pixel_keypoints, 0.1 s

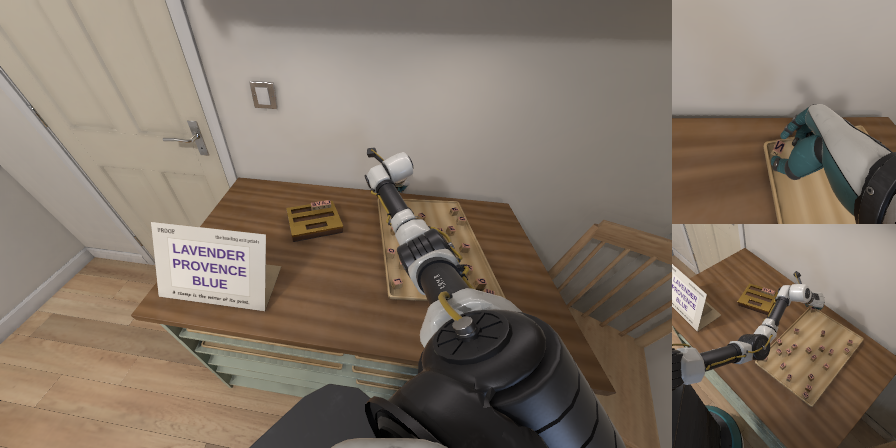R 184 -120 929, -26 56 79, 61 -54 58, 18, tips 15 24 124, 15 70 126, 6 43 74, -10 40 66, -21 39 60. Base. Head -40 42. Camera 1470, 1 -72 -69

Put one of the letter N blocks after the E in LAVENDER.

R567419504548457504555448509t500500500i499499500m500500499r500500499l500500500 B500500500 E501500
